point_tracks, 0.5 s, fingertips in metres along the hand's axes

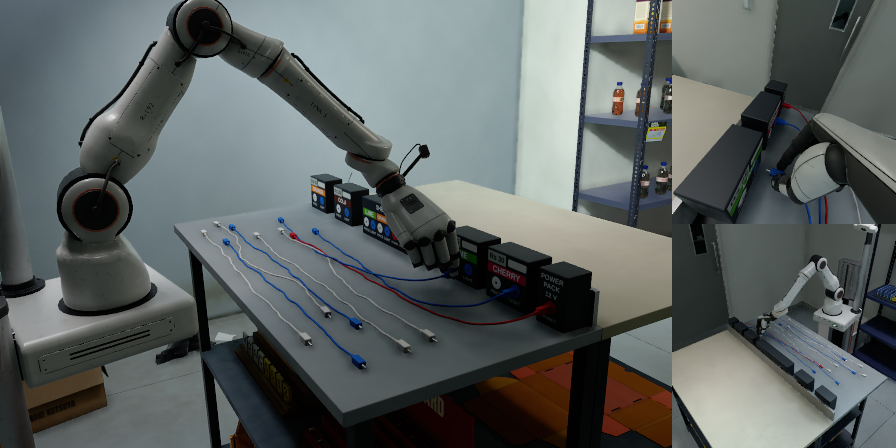R 231 91 1232, 37 82 43, 38 29 -88, 0, tips 21 51 177, 23 81 179, 10 63 92, -14 60 81, -31 58 74. Base. Camera 492, -4 -96 -28
0: (429.0, 218.9, 1.180)
1: (444.1, 265.0, 1.241)
2: (449.3, 268.5, 1.223)
3 thumb: (0.021, 0.051, 0.177)
4 index: (0.023, 0.081, 0.179)
5 middle: (0.010, 0.063, 0.092)
6 ring: (-0.014, 0.060, 0.081)
7 little: (-0.031, 0.058, 0.074)
base: (0.000, 0.000, 0.000)

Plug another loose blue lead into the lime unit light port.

0: (438.3, 216.9, 1.186)
1: (452.6, 262.9, 1.247)
2: (458.0, 266.3, 1.230)
3 thumb: (0.022, 0.059, 0.175)
4 index: (0.024, 0.073, 0.176)
6 ring: (-0.014, 0.060, 0.082)
7 little: (-0.030, 0.058, 0.074)
